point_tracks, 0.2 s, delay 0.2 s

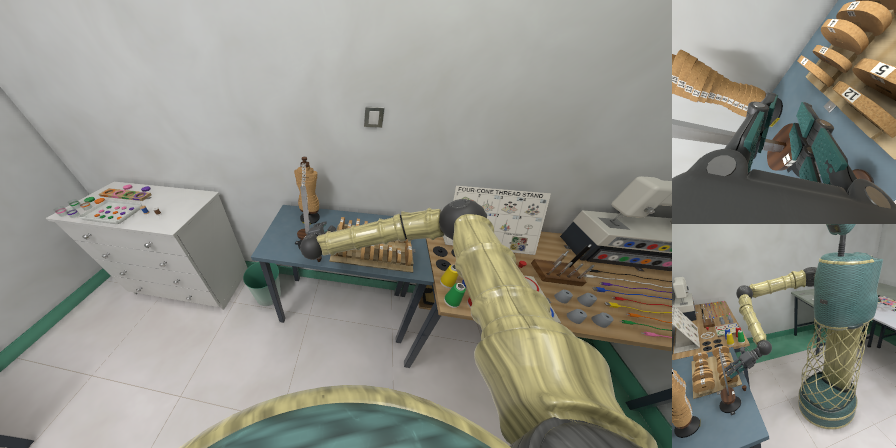R -63 22 1028, 9 -27 96, 27 93 24, 29. Base. Head -10 40. Camera 823, 0 -77 -64
0: (316.7, 236.5, 0.913)
1: (319.6, 222.9, 1.023)
2: (322.7, 232.8, 1.034)
base: (0.000, 0.000, 0.000)
head: (-0.178, 0.699)

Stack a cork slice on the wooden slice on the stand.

0: (329.8, 216.8, 0.926)
1: (327.1, 216.3, 1.048)
2: (332.5, 225.3, 1.043)
base: (0.000, 0.000, -0.001)
